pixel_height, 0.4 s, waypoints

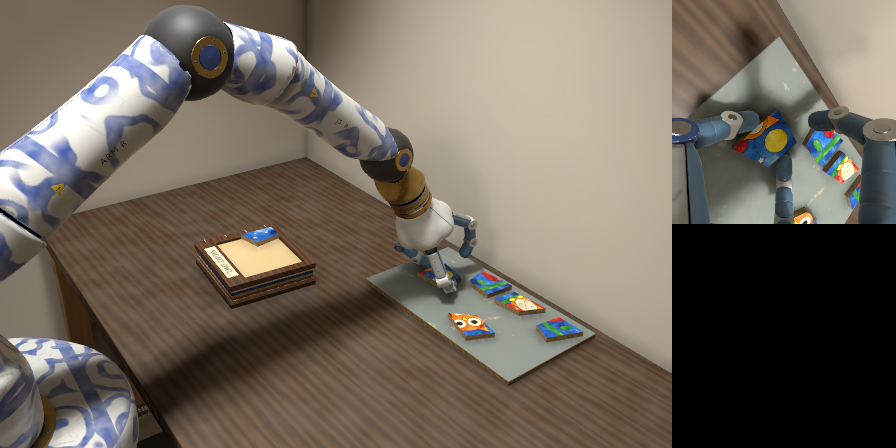R 185 569 940, 45 86 25, 78 -24 -58, 54, tips 0 -35 139, 30 17 138, -30 18 138. Base. Camera 596, 1 46 89, 100 -1 0

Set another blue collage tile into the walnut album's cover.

R447268024500500500495t500503499i497498498m504498498 B500500500
